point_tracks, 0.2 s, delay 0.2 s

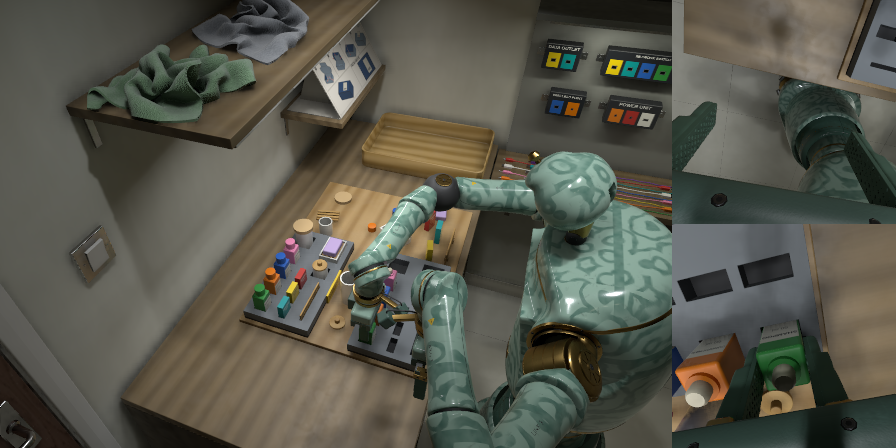R 76 254 1183, 3 74 67, -37 63 -69, 33. L 174 269 931, 3 74 67, 37 -63 68, 110. Base. Camera 1058, -3 -74 -67
0: (367.4, 296.3, 1.103)
1: (370.0, 319.8, 1.202)
2: (362.9, 337.0, 1.165)
10: (432.7, 326.7, 0.851)
11: (434.3, 337.7, 0.976)
12: (417.7, 394.5, 0.887)
base: (0.000, 0.000, 0.000)

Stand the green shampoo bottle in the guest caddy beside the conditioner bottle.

0: (367.2, 296.4, 1.103)
1: (370.6, 318.3, 1.206)
2: (362.0, 339.0, 1.161)
10: (432.9, 326.6, 0.851)
11: (434.3, 337.6, 0.976)
12: (417.8, 394.4, 0.887)
